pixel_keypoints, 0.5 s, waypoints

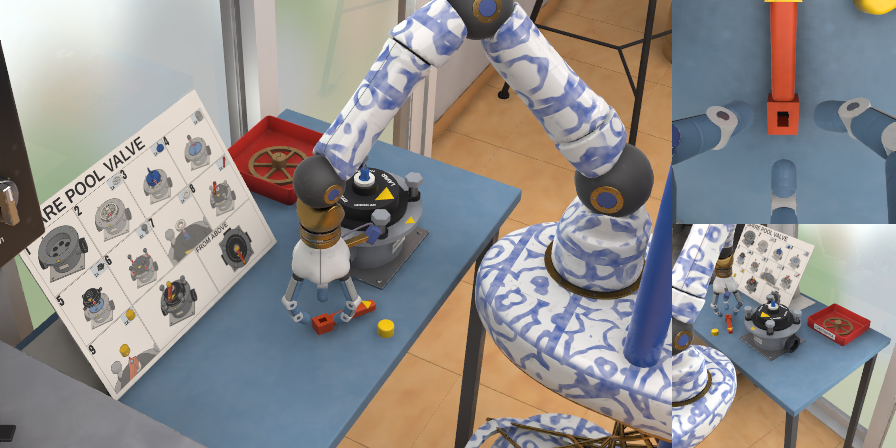R -21 132 1628, 1 76 65, -1 65 -76, 44, tips 0 -30 146, 26 15 146, -26 15 147. Base. Camera 1195, 0 -76 -64

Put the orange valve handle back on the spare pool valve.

R484559511486624508485661513t500505500i496498500m504498500 B500500500
